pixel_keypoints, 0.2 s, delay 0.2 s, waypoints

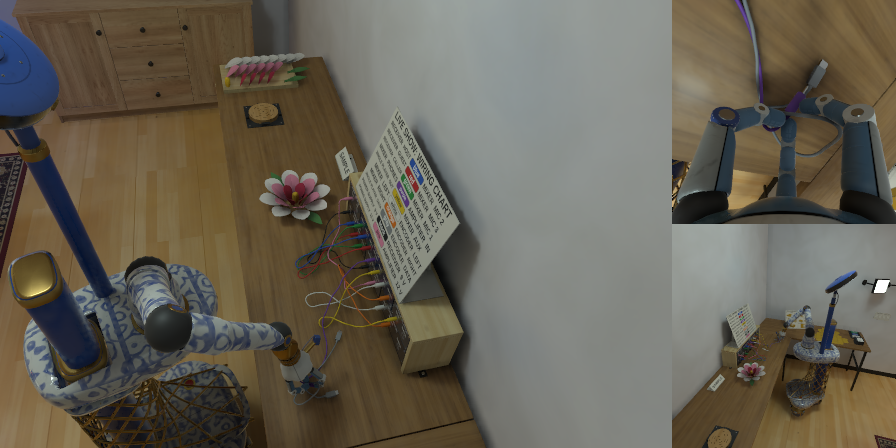R -81 460 1454, 27 70 67, 29 60 -74, 13, tips 0 -7 132, 24 14 141, -3 8 134. Base. Camera 1430, 5 -67 -74

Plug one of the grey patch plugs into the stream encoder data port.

R449699515462727511463735518t500507495i500500500m508489491 B500500500
